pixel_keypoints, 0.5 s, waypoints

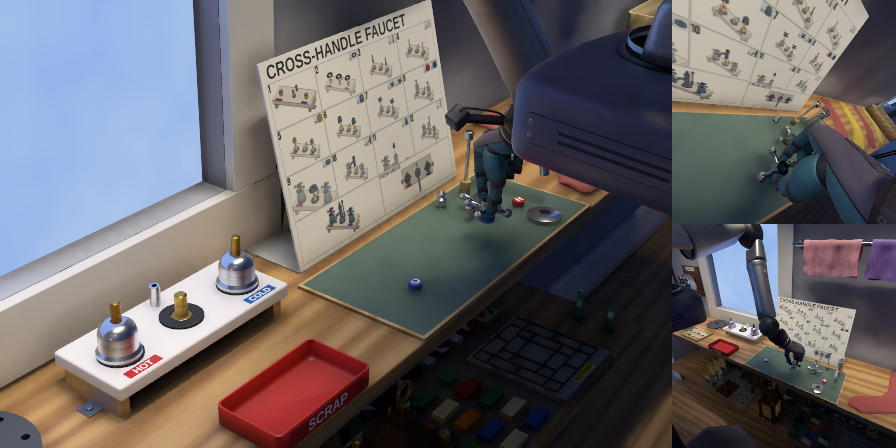R 221 -34 1474, -2 88 47, -19 -46 87, 7, tips 15 30 124, 16 61 125, 6 44 66, -10 41 58, -22 41 53. Base. Camera 734, 1 -88 -47

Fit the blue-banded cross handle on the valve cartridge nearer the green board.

R578342445575467449572458445t502517495i503483494m500501498r500502498l500501499 B500500500
